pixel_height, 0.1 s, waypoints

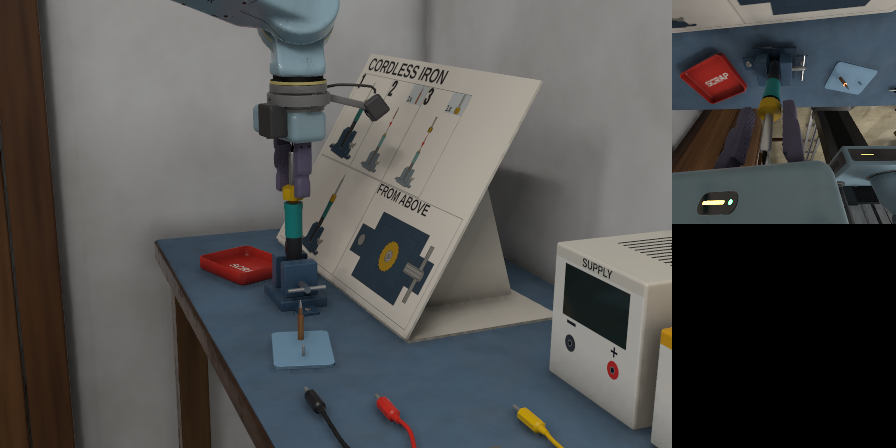R -42 218 994, 0 100 -1, 51 -1 -86, 34. Camera 359, 0 26 97, 100 0 0

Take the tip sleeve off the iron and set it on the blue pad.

R297184141500499500466
